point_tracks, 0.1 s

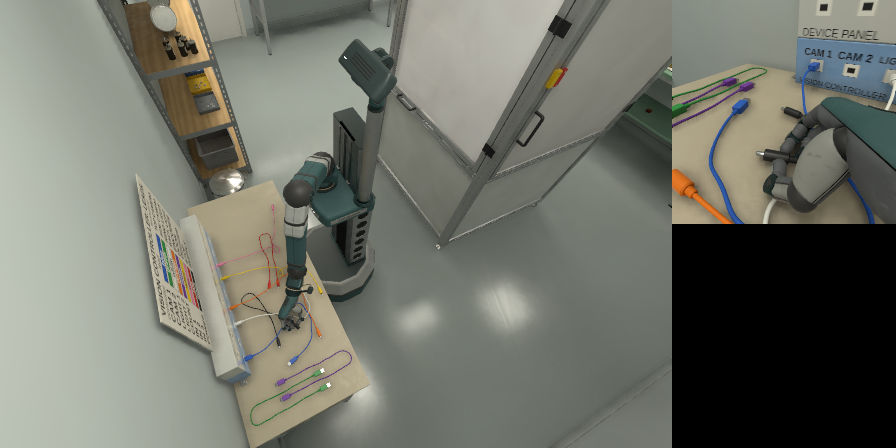R -163 422 1254, 37 87 34, -79 48 -38, 3, tips 19 32 106, 19 57 107, 6 43 72. Base. Camera 1283, 1 -54 -84
0: (282.4, 303.6, 1.213)
1: (297.3, 324.7, 1.259)
2: (292.5, 328.2, 1.250)
3: (0.019, 0.032, 0.106)
4: (0.019, 0.057, 0.107)
5: (0.006, 0.043, 0.072)
base: (0.000, 0.000, 0.000)

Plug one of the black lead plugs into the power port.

0: (282.3, 303.4, 1.215)
1: (296.8, 324.8, 1.259)
2: (292.7, 327.8, 1.252)
3: (0.018, 0.037, 0.104)
4: (0.020, 0.053, 0.105)
5: (0.006, 0.043, 0.069)
